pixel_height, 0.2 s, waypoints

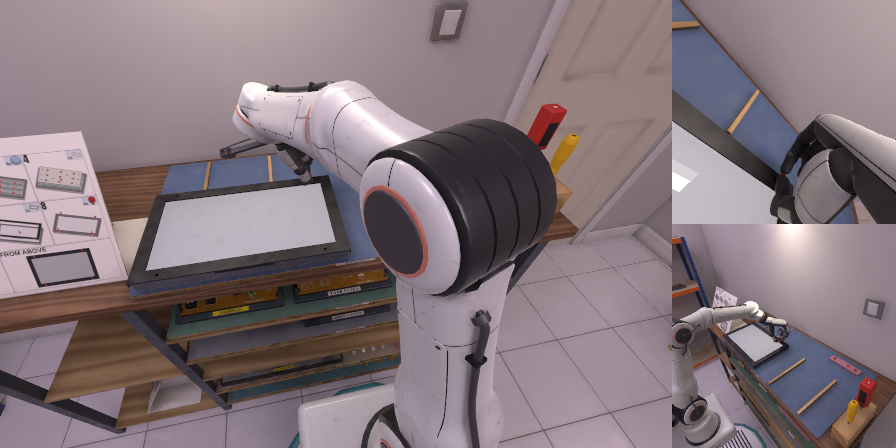R -69 480 645, 34 94 6, -6 -4 100, 0, tips 24 52 154, 26 80 157, 9 63 95, -14 59 85, -30 58 77. Base. Head -11 46. Camera 538, 0 72 70, 100 0 0

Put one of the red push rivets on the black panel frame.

R309176054500500500500t500503499i500497499m500500500r500501499l501500500 B500500500
